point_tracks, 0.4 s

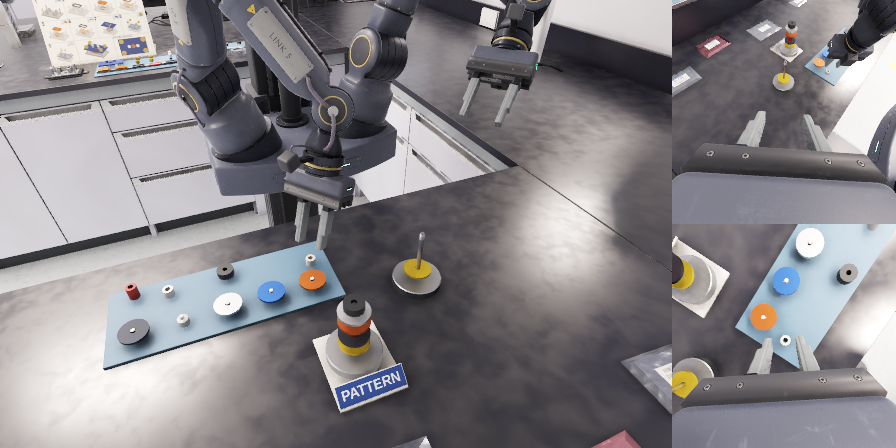R -44 25 711, -17 93 34, -85 -31 43, 33. L 262 -195 724, -39 92 -6, -83 -33 45, 53. Base. Camera 528, -3 -78 -63
0: (320.6, 171.2, 0.670)
1: (322.6, 242.3, 0.699)
2: (297.8, 232.5, 0.722)
10: (505.5, 54.4, 0.731)
11: (461.2, 110.2, 0.741)
12: (501.6, 118.6, 0.708)
base: (0.000, 0.000, 0.000)

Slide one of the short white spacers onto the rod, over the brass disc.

0: (318.1, 172.9, 0.674)
1: (318.9, 243.2, 0.704)
2: (295.8, 233.8, 0.726)
10: (505.6, 54.4, 0.731)
11: (461.3, 110.2, 0.741)
12: (501.7, 118.6, 0.708)
